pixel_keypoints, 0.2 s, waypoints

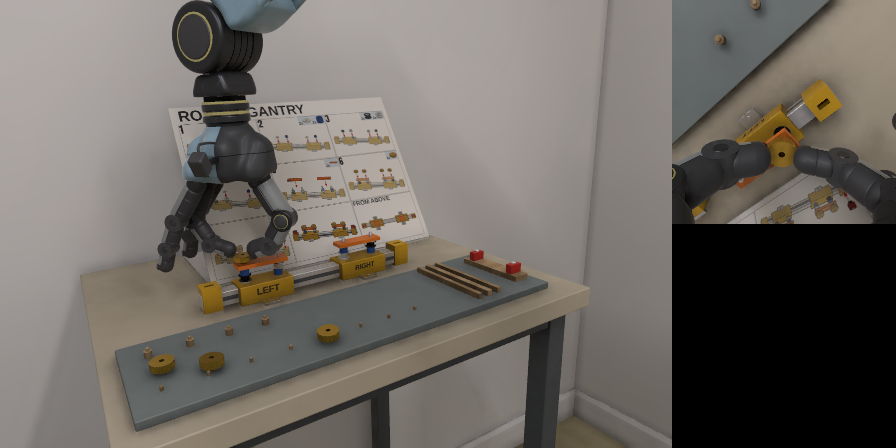R -130 41 666, 5 96 26, -97 -1 23, 16, tips 0 -22 159, 30 98 175, 0 17 160, -30 96 176. Camera 272, -5 -97 -26

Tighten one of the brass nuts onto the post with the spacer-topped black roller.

R396414500412544504398544496t500502499i500500500m500498499r500500500
